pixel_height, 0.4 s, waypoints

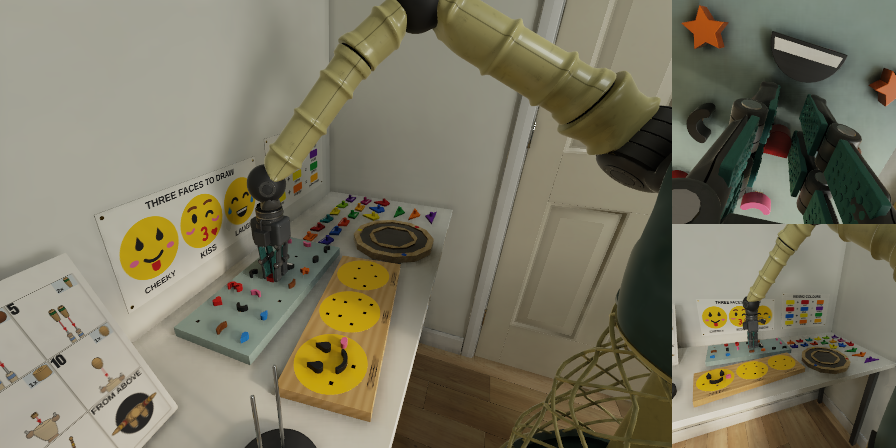R -155 464 697, 0 100 0, 92 0 -39, 19. Base. Camera 510, 0 43 90, 100 0 0

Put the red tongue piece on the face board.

R274264062500495501492 B500500500
